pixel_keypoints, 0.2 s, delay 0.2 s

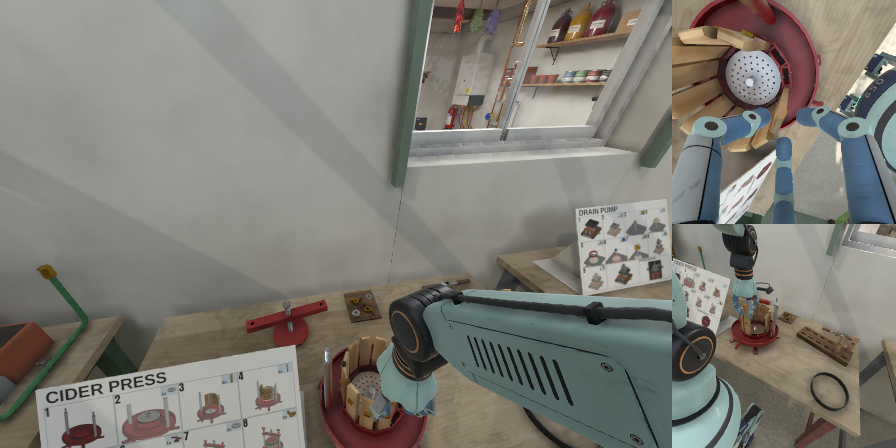R 111 326 435, -2 82 57, 6 57 -82, 31, tips 0 -24 146, 20 12 146, -20 12 146. Base. Camera 693, 0 -86 -50

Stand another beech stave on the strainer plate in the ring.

R608694475596724473584766482t500500500i500500500m500500500 B500500500
